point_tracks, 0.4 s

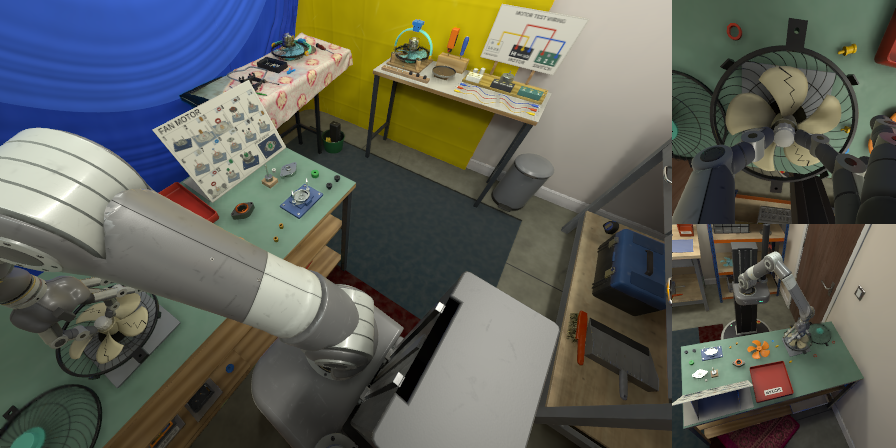R -580 237 632, 0 59 81, 48 -71 52, 25, tips 0 -25 175, 30 114 166, 0 24 177, -30 114 166. Base. Camera 777, 0 -59 -81
0: (54.2, 303.1, 0.535)
1: (88.3, 328.4, 0.620)
2: (106.1, 311.6, 0.644)
3: (0.000, -0.025, 0.175)
4: (0.030, 0.114, 0.166)
5: (0.000, 0.024, 0.177)
6: (-0.030, 0.114, 0.166)
base: (0.000, 0.000, 0.000)

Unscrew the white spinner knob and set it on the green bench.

0: (54.3, 303.3, 0.535)
1: (96.5, 325.9, 0.623)
2: (98.4, 313.9, 0.640)
3: (0.000, -0.015, 0.172)
4: (0.030, 0.101, 0.174)
5: (0.000, 0.007, 0.172)
6: (-0.030, 0.101, 0.174)
